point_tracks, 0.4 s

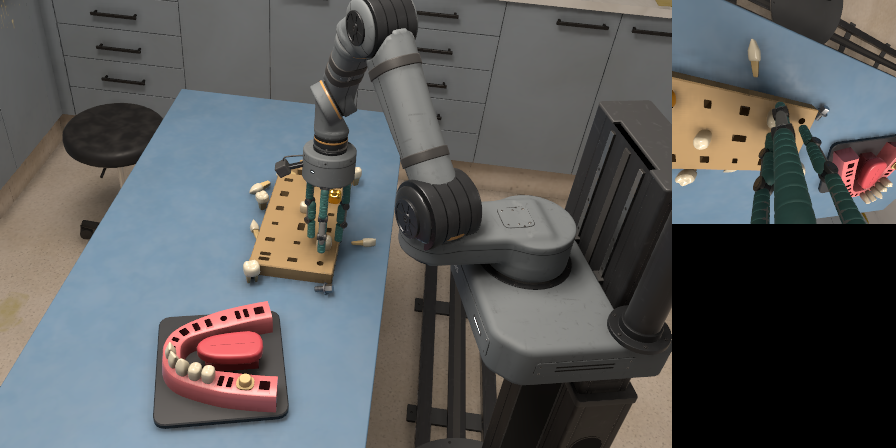R -24 26 1453, -7 84 53, 79 37 -48, 48. Base. Camera 1869, 5 -77 -64
0: (326.6, 183.8, 1.389)
1: (309.6, 229.7, 1.469)
2: (336.4, 242.6, 1.436)
base: (0.000, 0.000, 0.000)

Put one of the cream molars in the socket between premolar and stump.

0: (326.1, 187.8, 1.392)
1: (311.8, 234.5, 1.470)
2: (332.6, 244.8, 1.444)
